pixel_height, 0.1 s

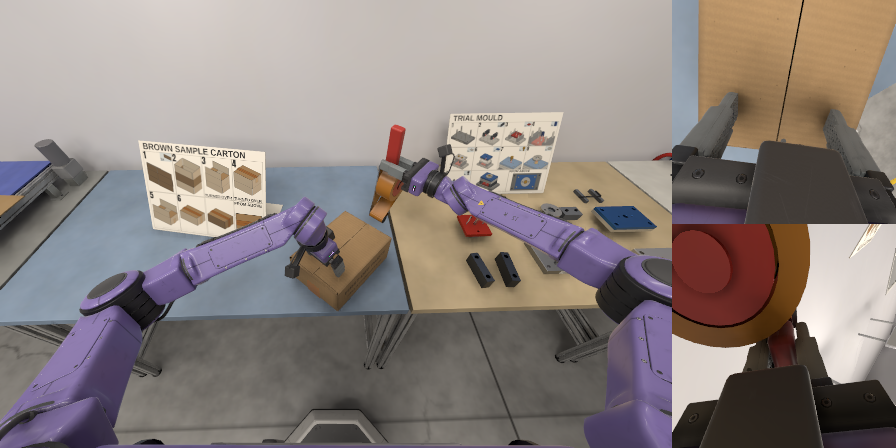R 145 412 589, -75 0 66, -66 3 -75, 26. L -29 573 376, 16 97 19, 75 0 -66, 93. Base. Head 0 49. Camera 692, 0 75 66, 100 0 0

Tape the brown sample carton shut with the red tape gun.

R387161281500500499474 L324260113500500500501 B500500500
